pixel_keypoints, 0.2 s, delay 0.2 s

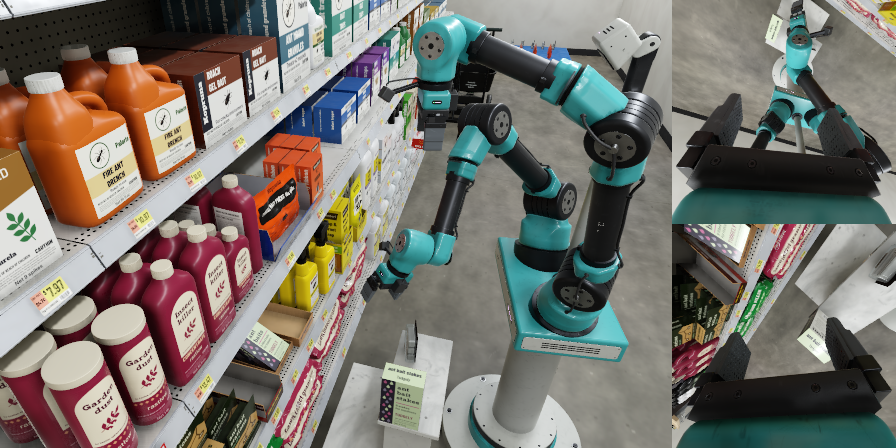R 127 198 1303, -40 74 54, 82 3 57, 94. L 200 -191 981, 1 84 55, 4 -55 84, 94. Camera 1212, -1 -84 -54

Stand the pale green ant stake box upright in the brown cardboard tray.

R590604487555650486578630499 L597281500
